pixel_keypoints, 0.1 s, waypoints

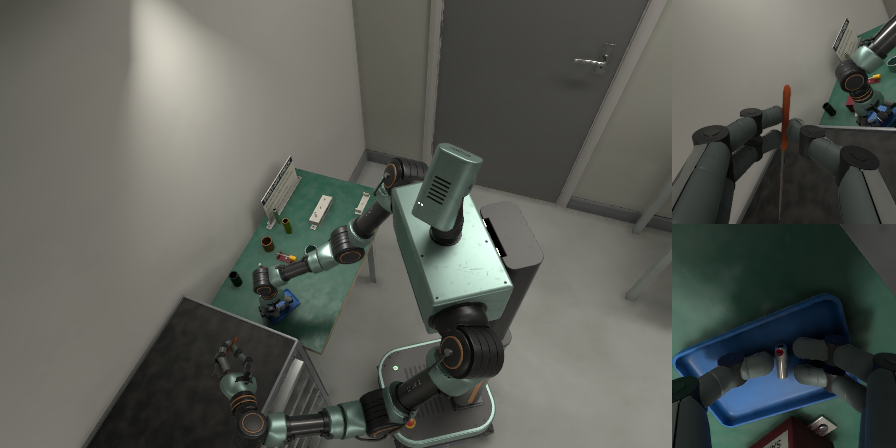R -213 323 1686, 12 57 81, -92 37 -13, 14, tips 0 -16 130, 12 15 131, -12 15 130. L -274 324 1171, -36 -58 73, 77 25 58, 0, tips 0 10 146, 12 -8 147, -12 -8 146. Base. Camera 1533, -12 -57 -81

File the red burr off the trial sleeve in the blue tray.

R435606499446626499439629500t500502500i500498500m500498500 L403743500399685502389684498t500485493i500511495m500512494 B500500500
